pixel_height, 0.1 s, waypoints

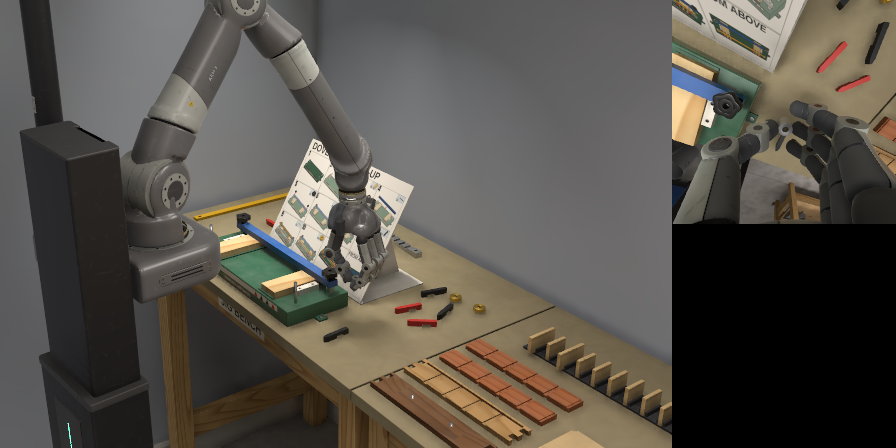R 46 938 1845, 4 100 -2, 87 -5 -49, 16, tips 0 -19 176, 30 16 177, 0 20 179, -30 15 177. Base. Camera 1053, 0 40 91, 100 0 0

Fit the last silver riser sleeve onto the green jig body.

R315265135499496500485t500504499i500500500m500492498r500500500 B500500500
